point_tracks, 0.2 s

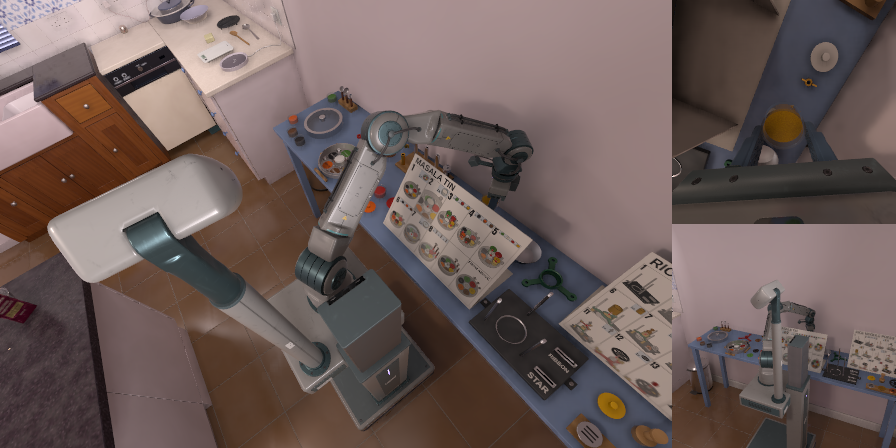R 499 -75 972, 17 55 82, 43 -79 43, 53. Base. Camera 993, -18 -55 -82
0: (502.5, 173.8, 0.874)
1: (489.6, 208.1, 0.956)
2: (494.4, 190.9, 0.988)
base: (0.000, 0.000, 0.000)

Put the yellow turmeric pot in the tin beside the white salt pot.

0: (502.2, 173.6, 0.874)
1: (489.7, 206.6, 0.959)
2: (493.8, 192.0, 0.986)
base: (0.013, 0.000, 0.000)
